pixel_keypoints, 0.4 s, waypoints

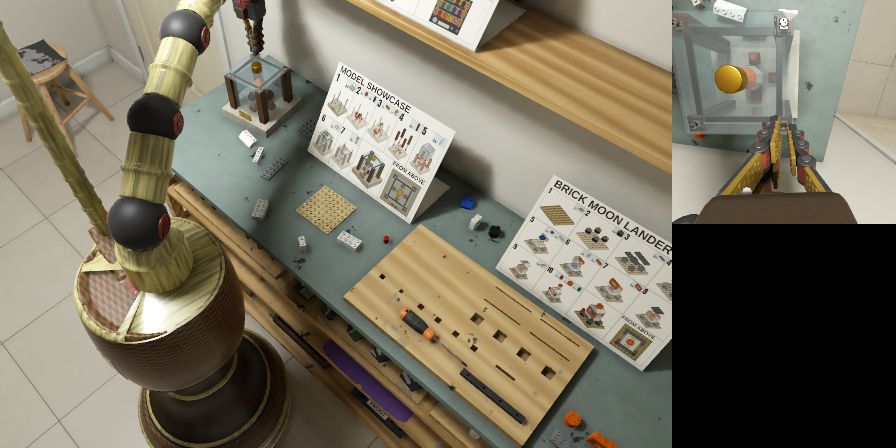R -260 -570 1785, 1 59 81, -84 -44 32, 8. Base. Camera 1298, -1 -59 -81

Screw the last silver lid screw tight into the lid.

R415187498419239498420234499 B500500500
